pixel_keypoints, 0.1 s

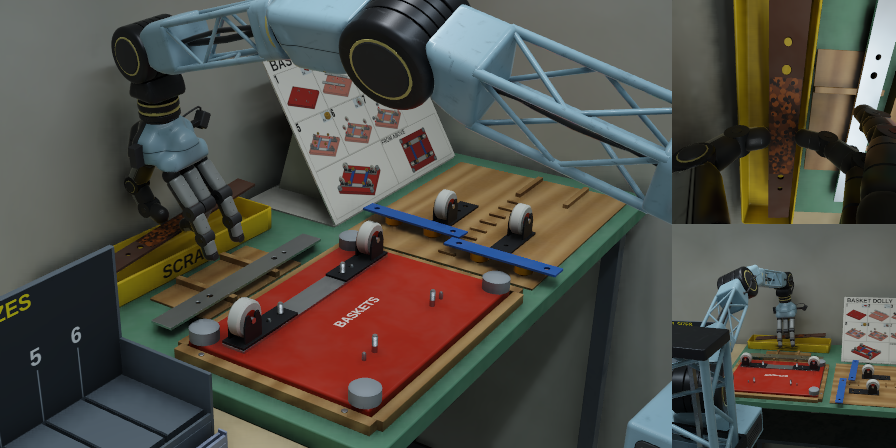R -244 -1 1543, 4 88 48, 83 24 -51, 27, tips 0 -27 159, 30 94 176, 0 23 162, -30 95 176. Base. Camera 695, 1 -91 -40

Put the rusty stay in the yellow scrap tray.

R325408498332507500347514505t500508496i500500500m500485492r500500500 B500500500
